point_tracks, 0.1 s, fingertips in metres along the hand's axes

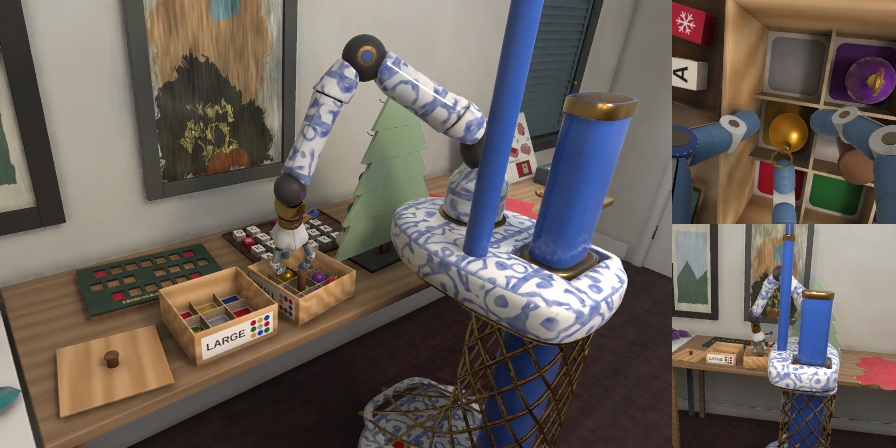R -121 102 1250, -7 71 70, 36 67 -65, 42, tips 0 -29 147, 27 15 147, -25 14 146. Base. Camera 707, 6 -90 -43
0: (288.8, 229.6, 1.167)
1: (285.1, 253.5, 1.271)
2: (292.1, 270.8, 1.230)
3 thumb: (0.000, -0.029, 0.147)
4 index: (0.027, 0.015, 0.147)
5 middle: (-0.025, 0.014, 0.146)
base: (0.000, 0.000, 0.000)

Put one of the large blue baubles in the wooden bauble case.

0: (289.9, 214.9, 1.162)
1: (290.0, 239.9, 1.268)
2: (295.1, 257.1, 1.225)
4 index: (0.025, 0.015, 0.147)
5 middle: (-0.026, 0.014, 0.146)
